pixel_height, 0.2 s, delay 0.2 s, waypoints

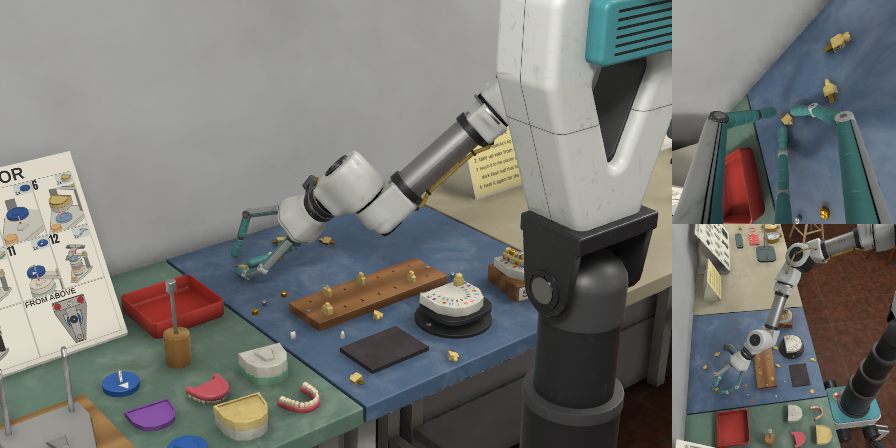R -170 853 1702, -65 67 36, 59 74 -33, 26, tips 0 -20 199, 17 8 199, -17 8 199. Base. Camera 869, 0 42 91, 100 1 0

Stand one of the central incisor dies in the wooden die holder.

R243263013500501500487t500508500i493499500m507499500
